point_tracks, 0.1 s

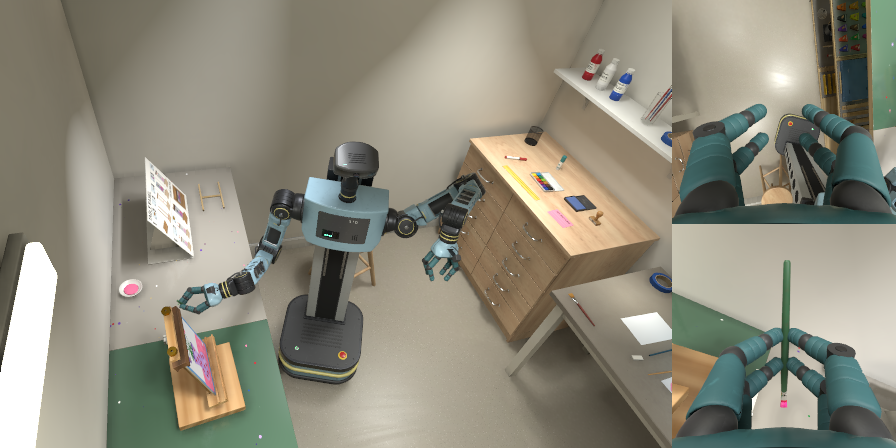R -538 286 1586, -93 32 -16, -36 -90 26, 1, tips 19 -7 131, 19 10 131, -19 9 130, -19 -8 130. L 341 169 1504, -15 88 45, -97 -4 -25, 36, tips 19 26 131, 19 -26 131, -19 -26 131, -19 26 131. Base. Camera 1589, 12 -70 -70
0: (216.4, 291.8, 1.606)
1: (184.2, 306.3, 1.583)
2: (182.6, 300.8, 1.589)
3: (0.019, -0.007, 0.131)
4: (0.019, 0.010, 0.131)
5: (-0.019, 0.009, 0.130)
6: (-0.019, -0.008, 0.130)
10: (445.7, 242.5, 1.450)
11: (428.9, 273.2, 1.497)
12: (444.0, 273.3, 1.511)
13: (0.019, 0.026, 0.131)
14: (0.019, -0.026, 0.131)
15: (-0.019, -0.026, 0.131)
16: (-0.019, 0.026, 0.131)
base: (0.000, 0.000, 0.000)

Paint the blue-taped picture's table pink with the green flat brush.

0: (230.6, 298.9, 1.596)
1: (199.3, 316.5, 1.555)
2: (197.0, 311.3, 1.556)
3: (0.019, 0.018, 0.116)
4: (0.018, -0.028, 0.102)
5: (-0.020, -0.029, 0.101)
6: (-0.020, 0.029, 0.100)
10: (445.7, 242.5, 1.450)
11: (428.8, 273.2, 1.497)
12: (444.0, 273.3, 1.511)
14: (0.019, -0.027, 0.131)
15: (-0.019, -0.026, 0.132)
